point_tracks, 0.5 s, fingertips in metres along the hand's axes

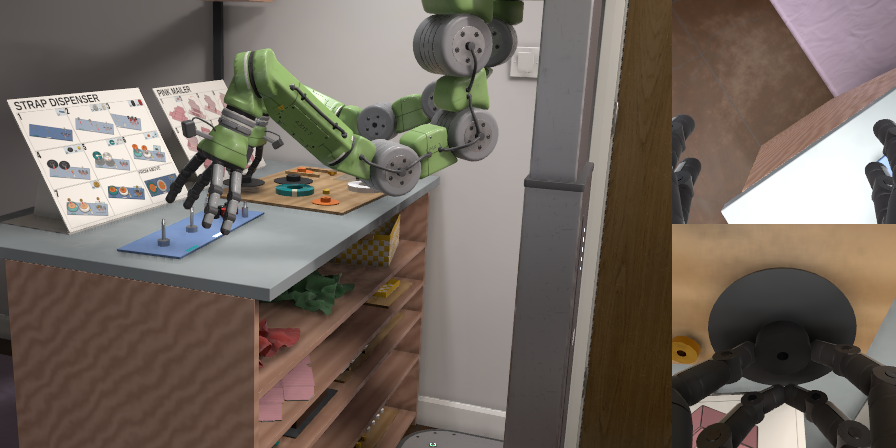R -259 -135 2139, -35 87 35, -36 22 -91, 34, tips 18 -26 146, 18 25 146, -18 5 146, -18 -5 145. L -234 -22 1365, -41 91 5, -56 -29 78, 126, tips 18 74 147, 18 -74 147, -18 -74 147, -18 74 147. Base. Camera 449, 3 -97 -24
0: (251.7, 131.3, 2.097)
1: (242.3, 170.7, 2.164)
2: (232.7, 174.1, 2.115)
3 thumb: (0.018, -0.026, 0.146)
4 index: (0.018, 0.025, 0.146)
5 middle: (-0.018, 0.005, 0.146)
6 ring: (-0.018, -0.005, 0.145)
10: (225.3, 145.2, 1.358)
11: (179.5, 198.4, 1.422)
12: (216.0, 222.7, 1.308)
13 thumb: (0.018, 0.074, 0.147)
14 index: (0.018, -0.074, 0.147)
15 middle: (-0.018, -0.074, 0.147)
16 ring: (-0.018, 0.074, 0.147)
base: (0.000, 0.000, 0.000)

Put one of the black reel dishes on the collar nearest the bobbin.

0: (251.7, 118.2, 2.088)
1: (241.1, 158.5, 2.148)
2: (234.1, 160.8, 2.112)
3 thumb: (0.018, -0.010, 0.141)
4 index: (0.018, 0.001, 0.137)
5 middle: (-0.018, -0.015, 0.134)
6 ring: (-0.018, 0.015, 0.134)
10: (225.4, 145.2, 1.358)
11: (179.5, 198.4, 1.422)
12: (216.0, 222.7, 1.308)
